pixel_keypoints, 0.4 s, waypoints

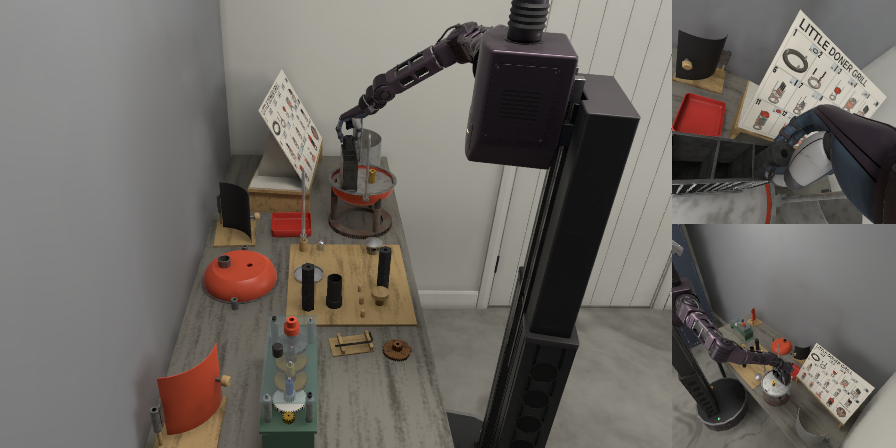R 39 -258 1777, -4 86 51, -88 -27 39, 26, tips 13 19 104, 20 57 105, 6 58 105, -9 36 47, -18 35 43. Base. Camera 983, 3 -85 -52

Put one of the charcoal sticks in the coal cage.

R514316500519375499504369501t500495500i500504500m500504500r500499500l500500500 B500500500
